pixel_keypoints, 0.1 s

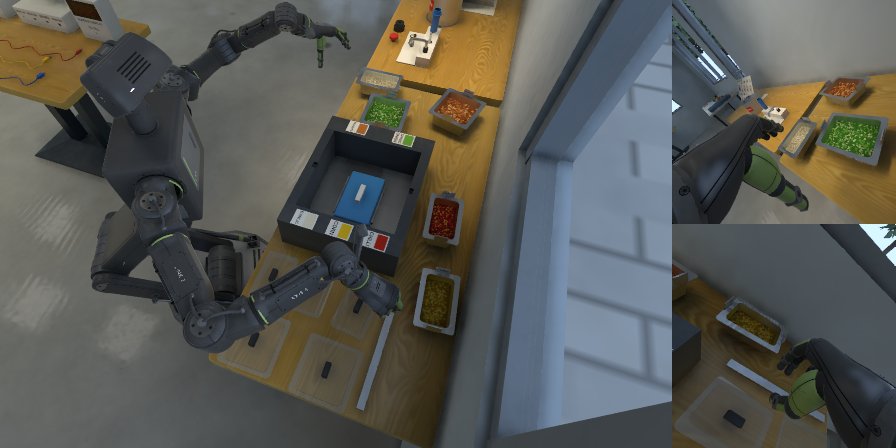R 112 195 975, 1 51 86, 93 30 -19, 35, tips 15 22 124, 24 72 125, 7 72 125, -10 41 65, -21 39 60. L -7 -584 1336, 28 50 82, -80 60 -9, 96, tips 15 12 123, 21 -106 124, 4 -106 125, -13 -107 122, -28 -104 102. Base. Camera 1065, -1 -54 -84

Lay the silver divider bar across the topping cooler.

R551620481537641481554651482t500500500i500500500m500500500r500500500l500500500 L486199500 B500500500
